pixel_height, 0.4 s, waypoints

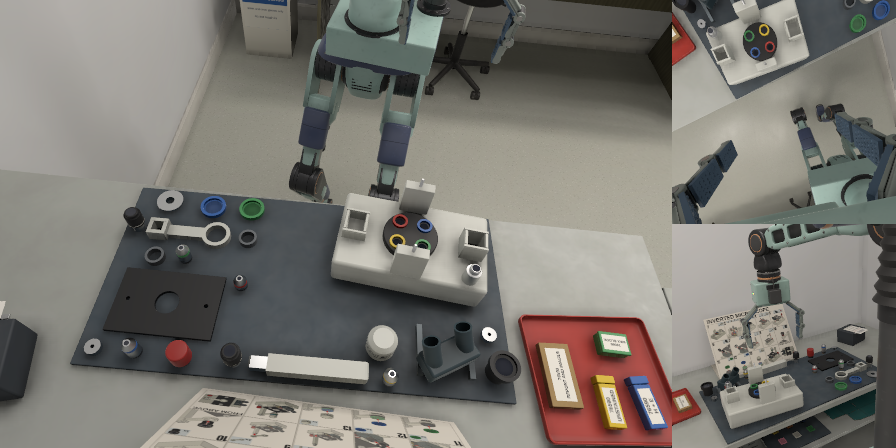R 206 414 629, 0 100 0, -97 0 26, 138. Base. Camera 767, 4 83 56, 100 -5 0

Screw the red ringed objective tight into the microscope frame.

R447050352500500500500 B578473538
